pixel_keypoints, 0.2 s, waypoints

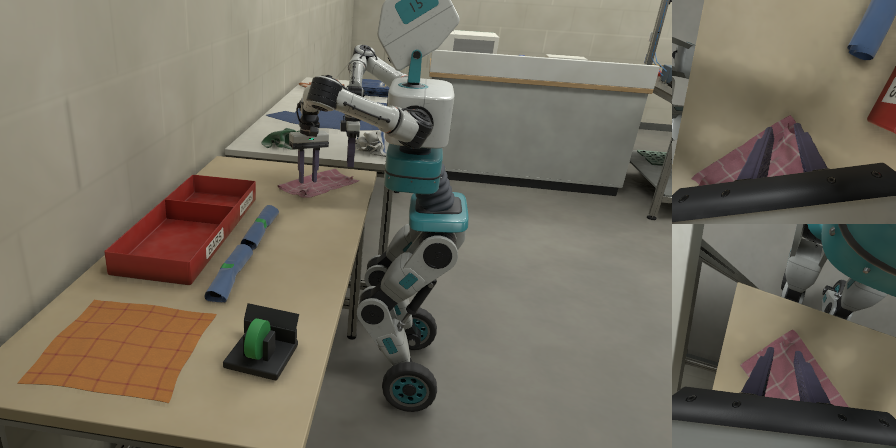R 55 -238 2188, -5 91 42, 2 42 -91, 36. L -99 -159 2002, -5 91 42, -94 10 -33, 36. Base. Camera 770, 5 -91 -42

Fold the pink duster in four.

R511359505507401504512408506 L474382501465432500481430501 B501500500
